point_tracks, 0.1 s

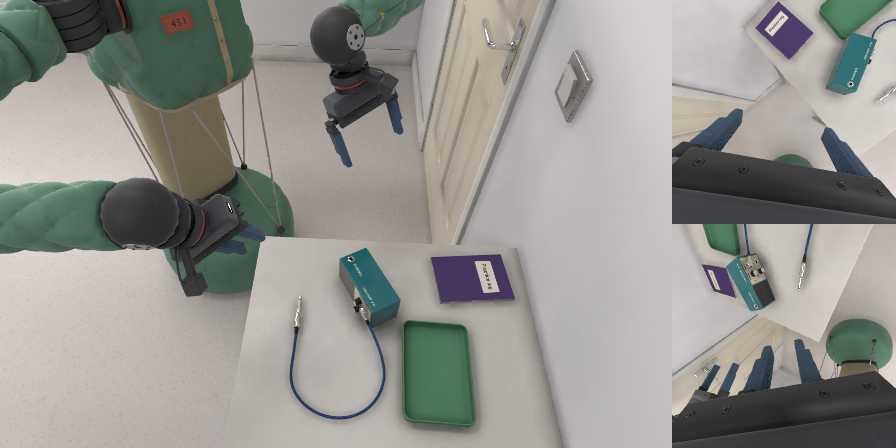R -141 28 741, 46 19 87, -79 53 30, 30. L 68 -151 866, 31 71 63, -81 55 -21, 110. Camera 808, 1 -61 -79
0: (192.8, 226.4, 0.637)
1: (258.7, 232.0, 0.733)
2: (236.0, 248.2, 0.748)
10: (352.7, 85.0, 0.790)
11: (343.3, 160.3, 0.852)
12: (398.4, 125.1, 0.879)

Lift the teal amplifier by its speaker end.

0: (202.7, 246.9, 0.635)
1: (273.3, 244.5, 0.722)
2: (252.0, 259.2, 0.744)
10: (349.7, 106.9, 0.791)
11: (337.7, 181.0, 0.849)
12: (394.5, 148.2, 0.878)
